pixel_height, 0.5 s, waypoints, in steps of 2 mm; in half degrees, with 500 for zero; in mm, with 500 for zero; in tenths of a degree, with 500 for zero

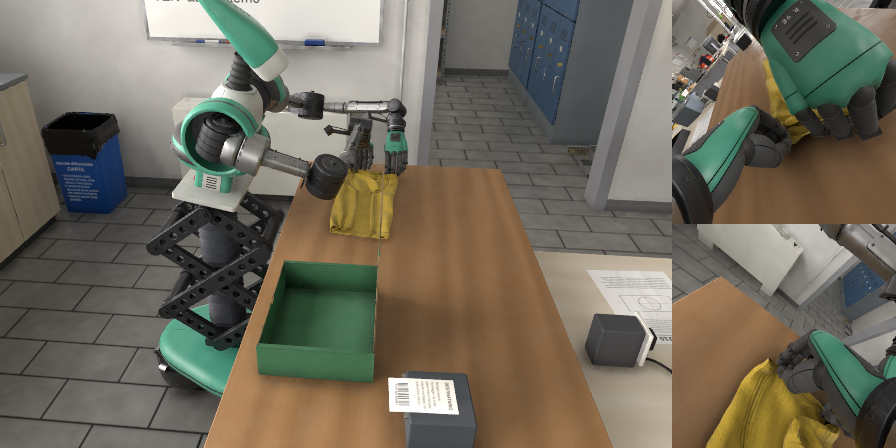R 74 773 1744, -1 100 -1, 10 1 100, 0, tips 16 49 120, 23 58 126, 3 54 124, -13 50 121, -28 52 109. L 189 772 1723, 0 100 -8, 9 8 99, 0, tips 21 -52 119, 22 -60 126, 5 -47 122, -13 -50 122, -28 -52 109. Base. Camera 1597, 0 49 87, 100 -1 0

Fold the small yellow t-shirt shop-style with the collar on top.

R355161428503500500500t505530481i497474488m502490496r500499500l501499500 L389163428505500499500t501474483i497529487m500504498r500501500l500501500 B500500500
